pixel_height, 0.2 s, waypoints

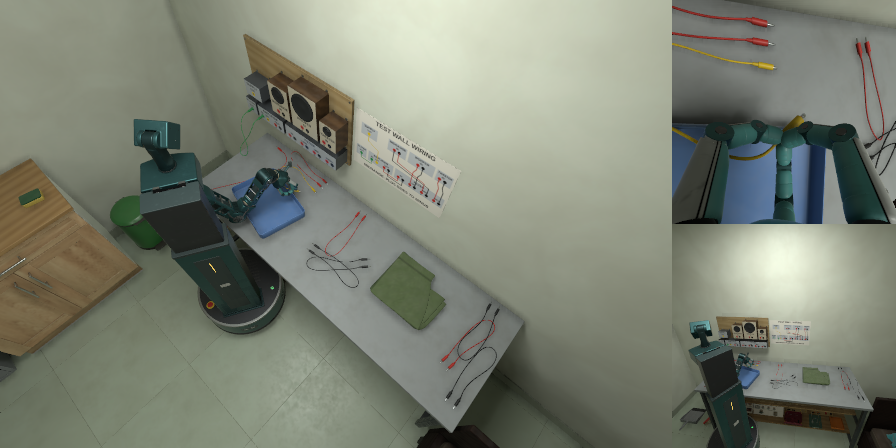R -228 1513 1121, 54 84 0, 17 -11 -98, 1, tips 0 -10 137, 5 3 134, -9 5 138. Base. Camera 1620, 0 86 52, 100 0 0

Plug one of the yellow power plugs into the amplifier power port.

R288188138523484486499t500514489i487492488m519489483 B500500500
